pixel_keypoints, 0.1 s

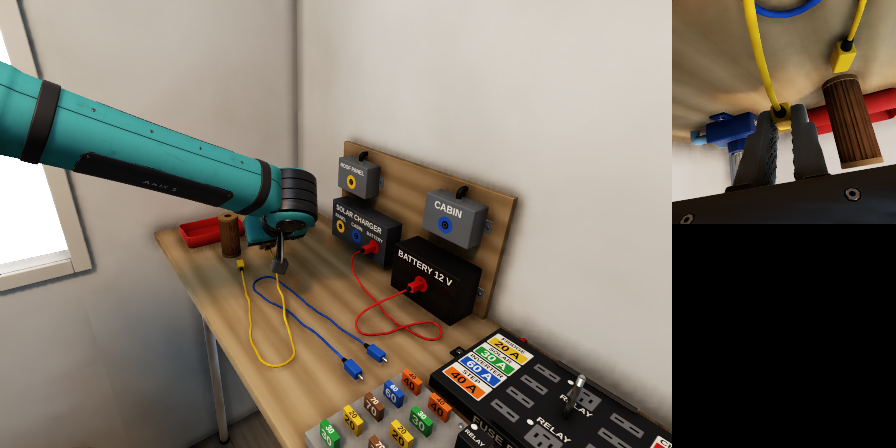R -145 39 789, -33 34 88, -91 15 -40, 13. Camera 436, 3 -90 -43

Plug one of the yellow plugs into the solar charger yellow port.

R441489499441518500432519510
